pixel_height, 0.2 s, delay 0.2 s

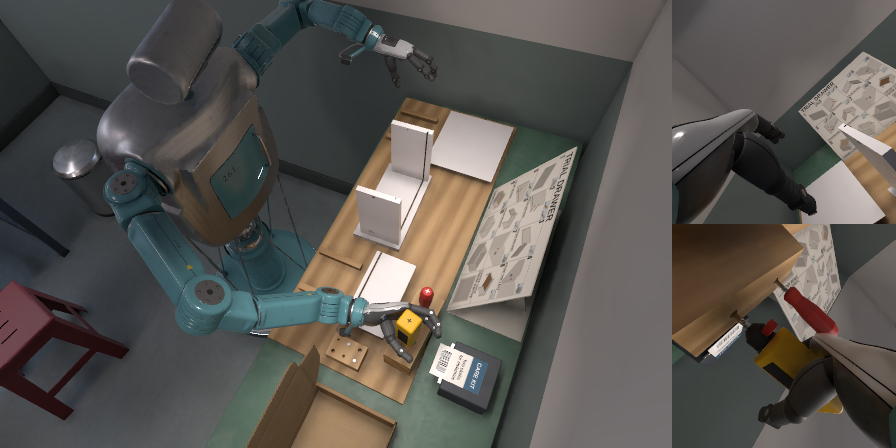R 79 988 287, 61 3 -79, 79 -3 61, 66, tips 15 6 125, 21 87 125, 4 88 125. L 117 867 965, 44 87 -23, -78 50 39, 94, tips 15 8 124, 19 -101 126, 4 -101 126. Base. Camera 1172, -9 85 52, 99 11 0

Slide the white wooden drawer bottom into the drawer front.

R419341184t500500500i500500500m500500501 L415078307502500494501t499497500i502501500m500504499 B500500500
